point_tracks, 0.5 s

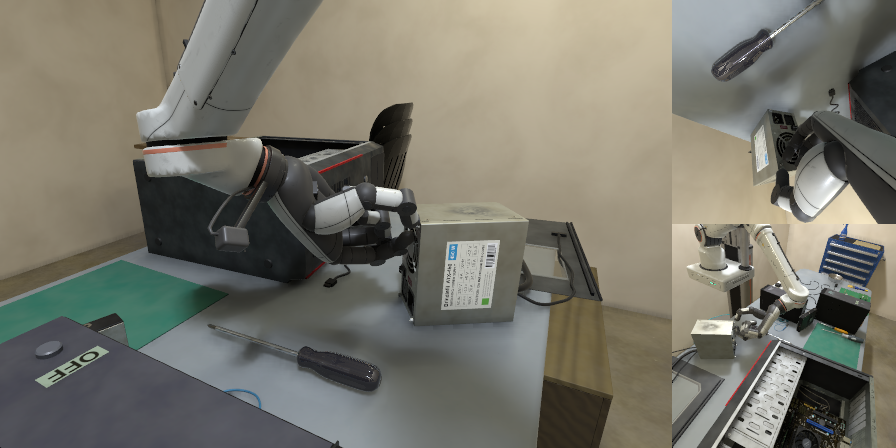R 105 4 509, 100 -3 3, -1 58 81, 4, tips 24 47 155, 25 86 156, 9 60 100, -14 57 88, -31 56 80. Camera 314, -1 -95 -33
0: (323.5, 228.5, 0.506)
1: (418.8, 220.4, 0.499)
2: (415.5, 231.4, 0.519)
3: (0.024, 0.047, 0.155)
4: (0.025, 0.086, 0.156)
5: (0.009, 0.060, 0.100)
6: (-0.014, 0.057, 0.088)
7: (-0.031, 0.056, 0.080)

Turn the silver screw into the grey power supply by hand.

0: (323.8, 227.7, 0.508)
1: (418.0, 217.4, 0.506)
2: (416.6, 235.6, 0.515)
3: (0.025, 0.047, 0.155)
5: (0.009, 0.061, 0.105)
6: (-0.014, 0.057, 0.093)
7: (-0.030, 0.056, 0.084)
